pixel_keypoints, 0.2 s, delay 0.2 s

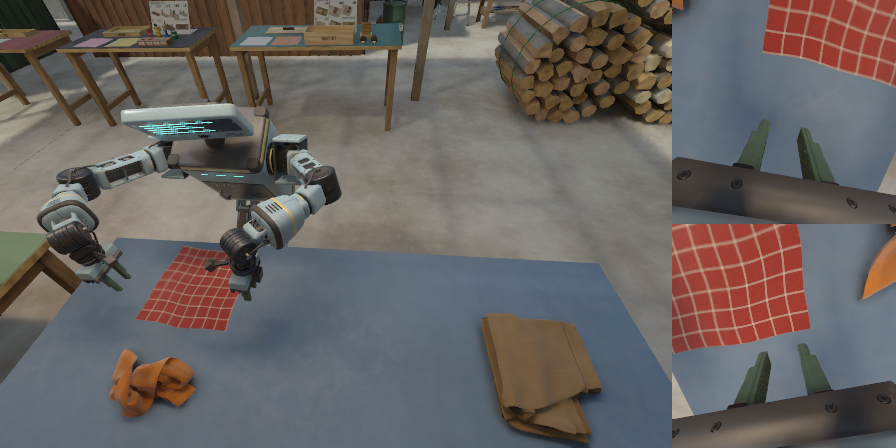R -671 181 958, 17 69 70, -13 72 -68, 34. L -255 198 907, -7 69 72, 14 -71 69, 34. Base. Camera 1736, -4 -69 -72

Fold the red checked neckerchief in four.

R259549500 L408563500417586500411610500 B498475502
